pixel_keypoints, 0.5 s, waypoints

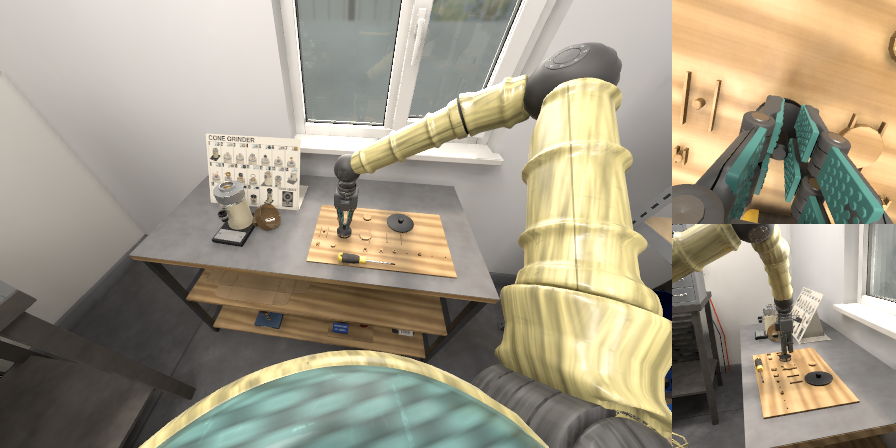R 35 -10 862, -1 71 71, 99 11 -9, 13. Camera 666, 0 -71 -70

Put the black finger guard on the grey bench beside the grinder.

R470401389471447400476448401
